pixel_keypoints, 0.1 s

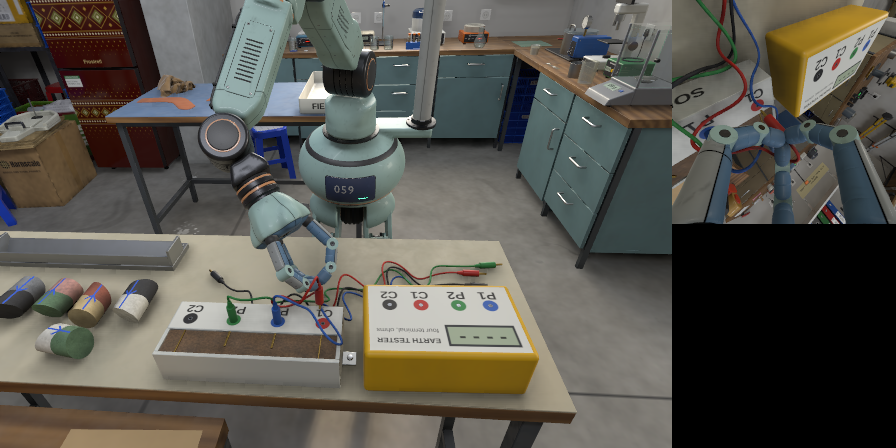R -26 91 565, 54 84 -6, 46 -35 -82, 2, tips 0 -7 131, 8 4 134, -10 4 133. Base. Camera 516, -3 -83 -56

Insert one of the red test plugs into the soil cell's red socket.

R439499503480602497486598504t500501500i494497496m506498496 B500500500
